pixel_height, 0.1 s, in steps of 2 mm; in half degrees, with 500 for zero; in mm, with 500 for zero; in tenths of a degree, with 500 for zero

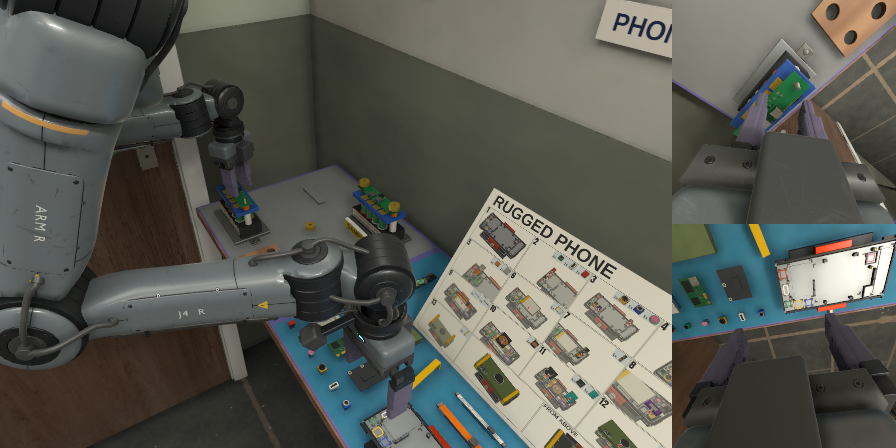R 46 571 389, 0 100 0, 51 0 -86, 94. L -233 566 901, 2 100 -1, -45 0 -89, 39. Base. Camera 1497, -1 60 80, 100 2 0

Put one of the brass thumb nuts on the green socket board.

R374378463 L238185465500446500500 B500500500
